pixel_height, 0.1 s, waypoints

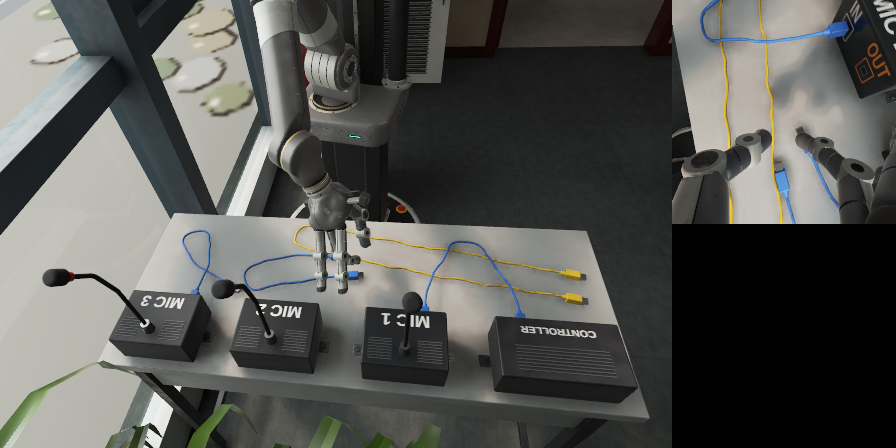R -8 763 604, 41 89 -20, -45 0 -89, 28, tips 0 -27 176, 30 124 157, 0 25 178, -30 124 158. Base. Camera 831, -6 74 67, 100 8 0

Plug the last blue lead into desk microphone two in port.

R347261056500503501500t500501499i500500500m500500500r500501499 B500500500
